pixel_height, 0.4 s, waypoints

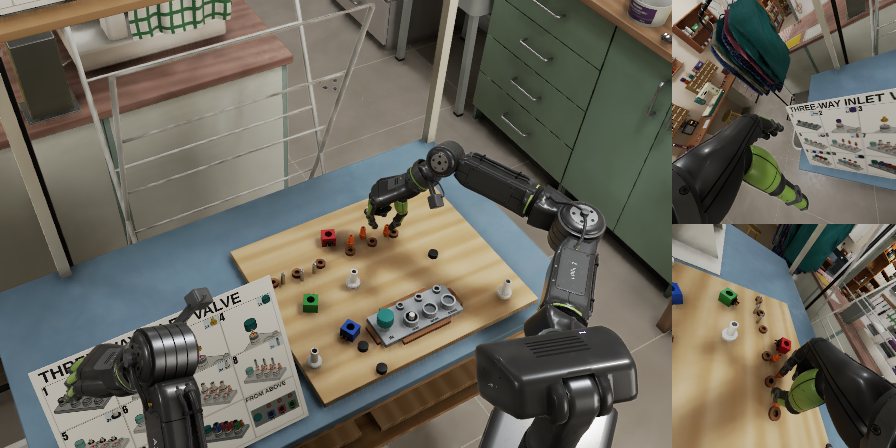R 147 1196 1115, -4 100 -1, -100 -3 7, 11, tips 16 29 124, 15 66 126, 6 43 74, -10 41 66, -21 39 60. L -259 916 521, 0 100 0, 91 0 -42, 96, tips 15 12 123, 21 -106 124, 4 -106 125, -13 -107 122, -28 -104 102. Base. Camera 1287, 3 73 68, 100 -3 0

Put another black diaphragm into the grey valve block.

R370195080502512501499t500501500i500500500m500500500r500500499l500500500 L124395371500500500500 B500500500
